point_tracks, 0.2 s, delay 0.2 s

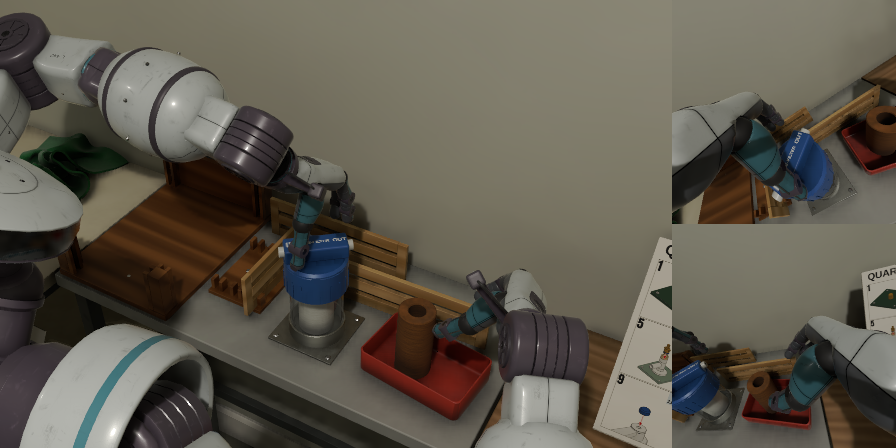R 182 123 1128, -51 25 82, 69 -45 57, 48, tips 21 11 153, 21 105 155, 9 55 93. L -24 15 1257, 1 78 63, -54 54 -65, 114, tips 25 10 153, 30 -124 155, 6 -124 155. Camera 983, 0 -78 -62
0: (524.9, 295.6, 1.029)
1: (449.8, 323.1, 1.109)
2: (478.8, 298.3, 1.147)
3: (0.021, 0.011, 0.153)
4: (0.021, 0.105, 0.155)
5: (0.009, 0.055, 0.093)
10: (317.4, 170.1, 1.182)
11: (295.2, 256.9, 1.214)
12: (342.2, 210.3, 1.301)
13: (0.025, 0.010, 0.153)
14: (0.030, -0.124, 0.155)
15: (0.006, -0.124, 0.155)

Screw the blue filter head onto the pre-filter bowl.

0: (525.5, 295.7, 1.030)
1: (450.3, 323.2, 1.109)
2: (479.3, 298.5, 1.148)
3: (0.022, 0.011, 0.153)
5: (0.009, 0.055, 0.092)
10: (313.4, 167.3, 1.187)
11: (292.2, 254.4, 1.218)
12: (336.4, 207.1, 1.308)
13: (0.019, 0.011, 0.152)
14: (0.030, -0.125, 0.154)
